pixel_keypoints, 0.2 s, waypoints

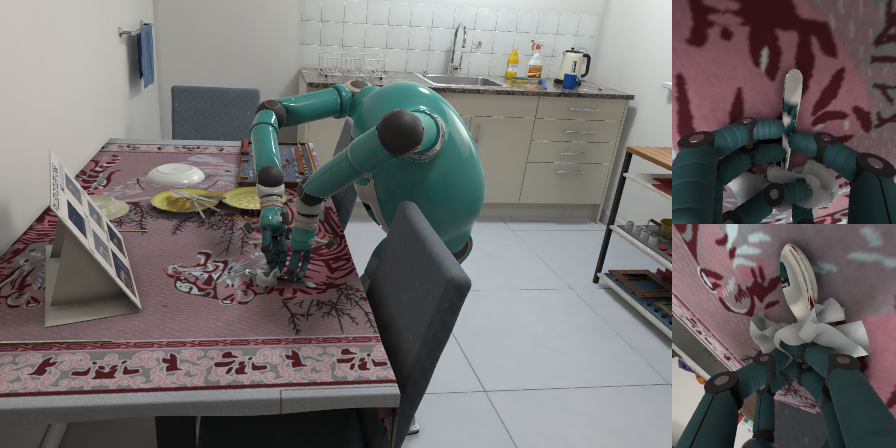R -152 106 1417, 8 95 -30, 39 24 89, 0, tips 0 -4 145, 12 6 148, -12 3 148. L -106 141 1429, -21 94 29, -20 25 -95, 2, tips 0 12 130, 12 -8 130, -12 -7 130. Base. Camera 690, 6 -92 -38

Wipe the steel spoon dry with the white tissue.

R422498509426563506431564506t500525484i500477487m500478487 L466516500456584502458580497t500496497i500502499m500502499 B500500500
